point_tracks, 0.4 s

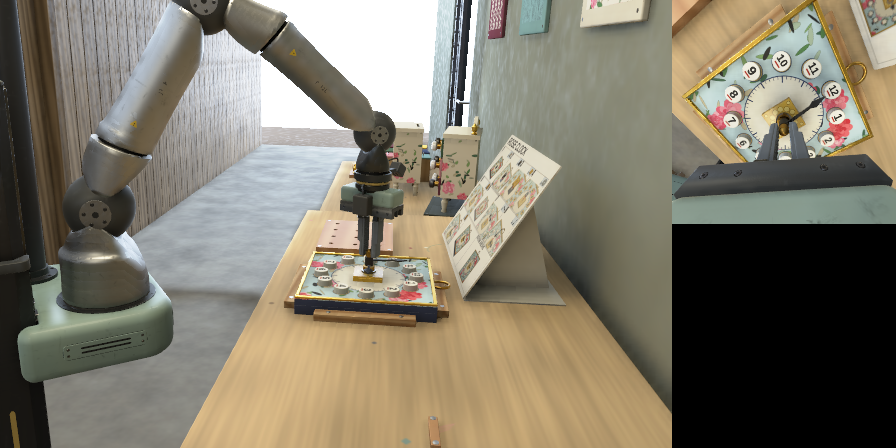R 64 49 1161, -2 96 28, 84 17 -51, 15. Base. Camera 453, 3 -96 -28
0: (371.3, 187.1, 1.128)
1: (360.9, 246.7, 1.170)
2: (376.7, 250.2, 1.152)
base: (0.000, 0.000, 0.000)

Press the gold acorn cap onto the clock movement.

0: (371.3, 186.1, 1.127)
1: (364.2, 246.4, 1.166)
2: (373.3, 248.4, 1.156)
